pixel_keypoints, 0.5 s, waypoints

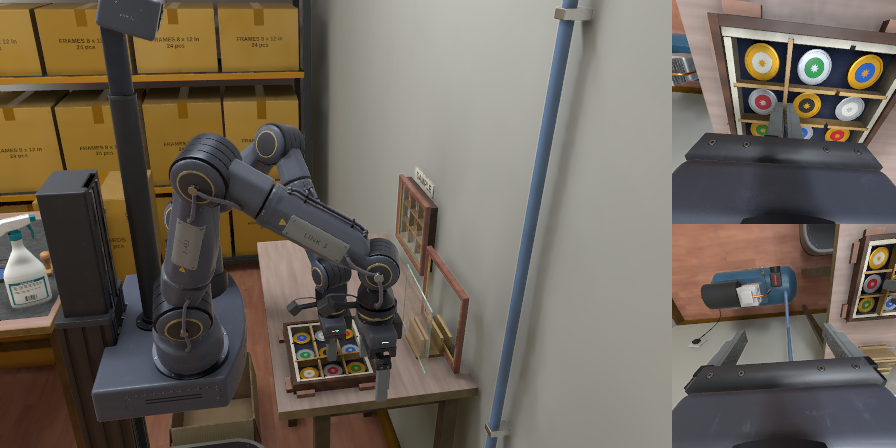R 67 267 1012, -2 90 43, -18 -42 89, 110. L -11 306 1315, 0 90 43, -19 -42 89, 4. Base. Camera 876, 1 -90 -43

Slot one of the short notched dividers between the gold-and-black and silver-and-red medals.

R539636500545755500527684500 L493630501493690499494697504 B500500500
